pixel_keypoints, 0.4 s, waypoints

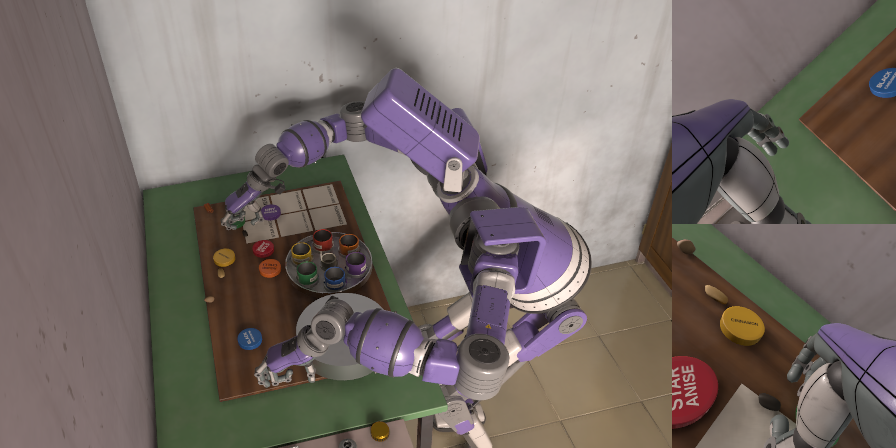R -258 10 2057, 4 75 66, -95 24 -21, 24, tips 16 19 107, 17 74 108, 6 43 74, -10 40 66. L -100 328 1563, 5 74 67, 100 -4 -3, 79, tips 15 1 125, 24 -93 126, 6 -94 126, -10 -40 66. Base. Camera 1396, -5 -75 -67

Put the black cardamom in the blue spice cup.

R403467506414513506402517507t501504500i501492500m500500499r500500500 L447674500477725500428729500t500500500i500500500m500500500r500500500 B500500500
